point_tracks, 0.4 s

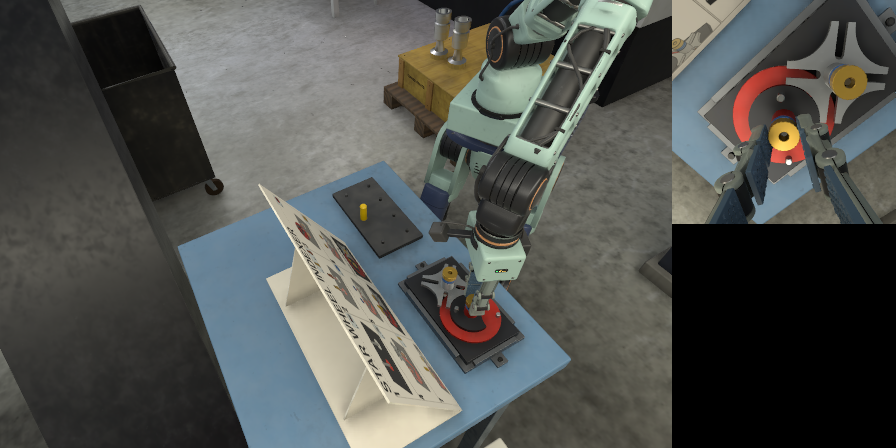R 248 130 768, 7 65 76, -3 -76 65, 27. Base. Camera 1655, -7 -65 -76
0: (487.6, 256.3, 0.677)
1: (477.7, 308.0, 0.752)
2: (471.5, 285.2, 0.783)
base: (0.000, 0.000, 0.000)

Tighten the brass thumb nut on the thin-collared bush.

0: (488.1, 256.7, 0.678)
1: (471.3, 299.5, 0.765)
2: (479.0, 293.3, 0.772)
